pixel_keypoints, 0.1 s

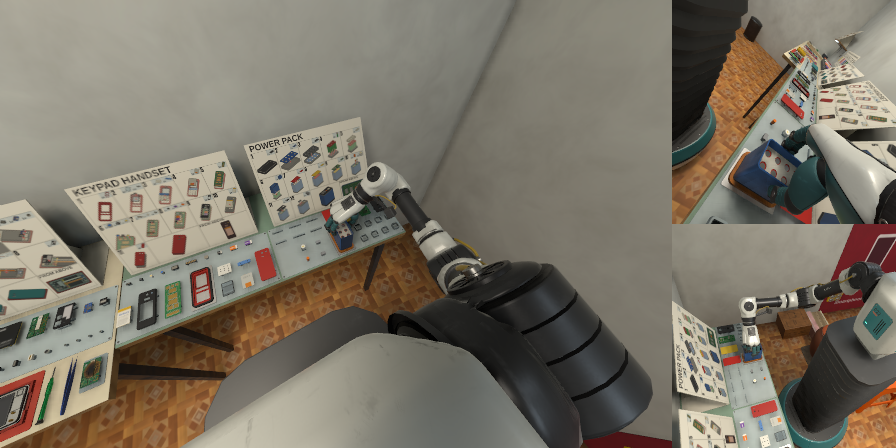R 18 16 756, -9 53 84, -91 30 -28, 41, tips 15 17 124, 24 73 125, 7 74 125, -10 43 57, -22 42 52. Base. Head -29 54. Camera 1507, 0 -58 -82

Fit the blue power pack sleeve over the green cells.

R509478514510505509498512514t506552476i497471491m498473489r500500499l500500499 B500500500 E501500
